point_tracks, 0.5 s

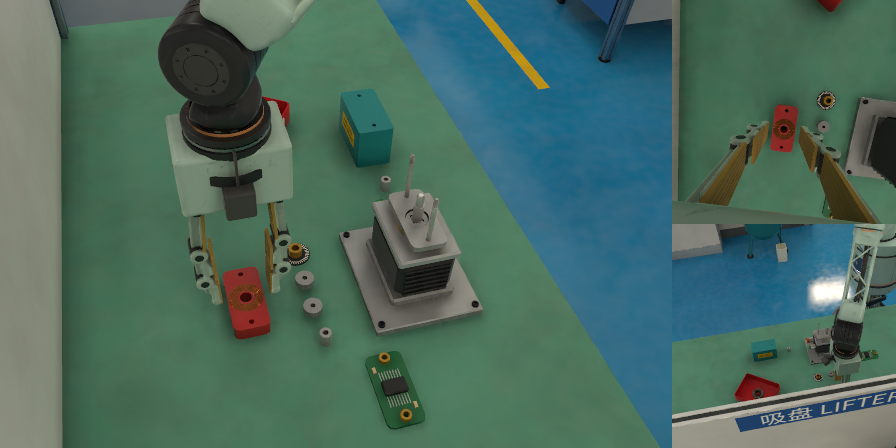R -118 68 851, -3 68 73, 96 -18 21, 61. Base. Camera 732, 3 -68 -73
0: (235.3, 210.9, 0.764)
1: (210.7, 282.7, 0.843)
2: (273.9, 270.4, 0.860)
base: (0.000, 0.000, 0.000)

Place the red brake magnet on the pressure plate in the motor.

0: (237.3, 227.4, 0.784)
1: (212.7, 295.9, 0.863)
2: (274.5, 283.8, 0.880)
